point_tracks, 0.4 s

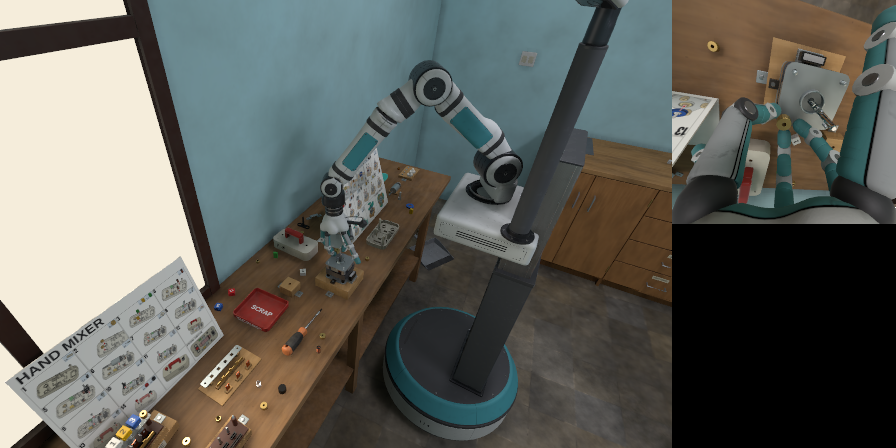R 4 90 1273, 6 86 51, -95 21 -24, 24, tips 0 -20 147, 112 -36 130, 12 16 147, -12 16 147, -108 -35 133. Base. Camera 958, 2 -80 -60
0: (334.0, 219.1, 1.213)
1: (342.0, 247.0, 1.279)
2: (330.3, 249.8, 1.268)
3: (0.000, -0.020, 0.147)
4: (0.112, -0.036, 0.130)
5: (0.012, 0.016, 0.147)
6: (-0.012, 0.016, 0.147)
7: (-0.108, -0.035, 0.133)
base: (0.000, 0.000, 0.000)

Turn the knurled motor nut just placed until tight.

0: (333.3, 219.4, 1.211)
1: (338.7, 247.6, 1.277)
2: (333.6, 249.4, 1.270)
3: (0.000, -0.012, 0.146)
4: (0.113, -0.037, 0.129)
5: (0.008, 0.011, 0.146)
6: (-0.008, 0.011, 0.146)
7: (-0.112, -0.037, 0.129)
